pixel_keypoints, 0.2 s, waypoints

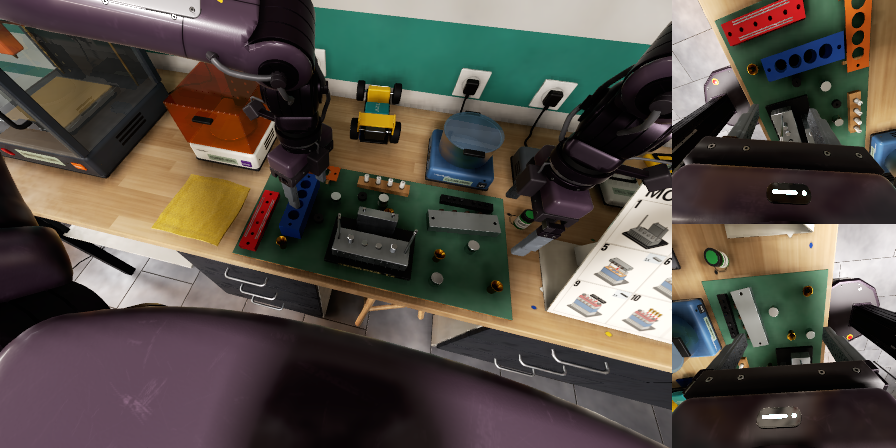R 318 -8 473, 0 51 86, -24 84 -49, 110. L -55 -70 528, 1 51 86, 59 -69 41, 70. Base. Camera 1359, 0 -51 -86

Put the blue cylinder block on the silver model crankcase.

R729423501 L455390710482450633444446711 B500500500
